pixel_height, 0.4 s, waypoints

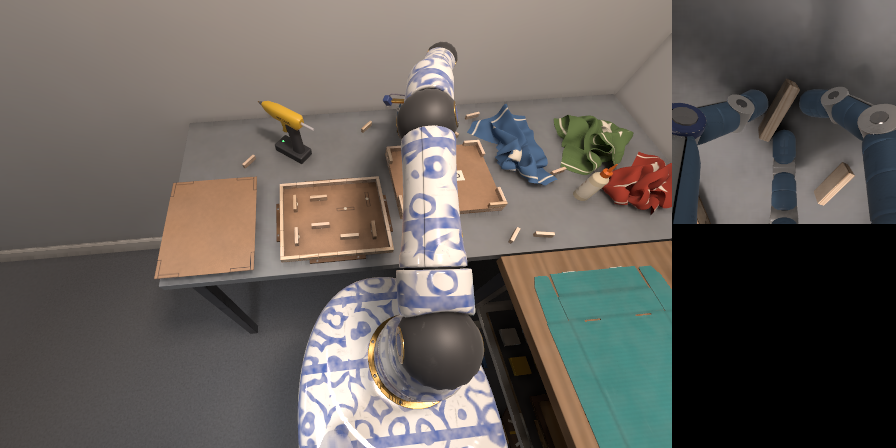R 215 685 730, -11 98 15, 46 -8 88, 27, tips 0 -22 147, 19 11 147, -19 11 147. Base. Head -6 60. Camera 702, 0 87 50, 100 0 0

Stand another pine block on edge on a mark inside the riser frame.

R404128014500499499488t500506500i495497500m504497500 B500499500
